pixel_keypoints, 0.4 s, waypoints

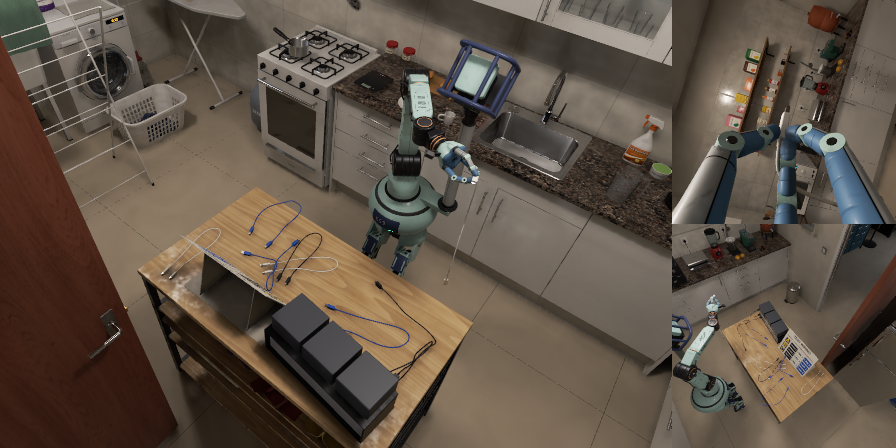R 410 -142 1419, 49 64 -59, 13 62 78, 4, tips 0 -13 147, 8 5 145, -2 7 143. Base. Camera 1574, 6 -69 -72

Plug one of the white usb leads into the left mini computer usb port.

R594372487619398484618410489t500518490i481488486m513487489
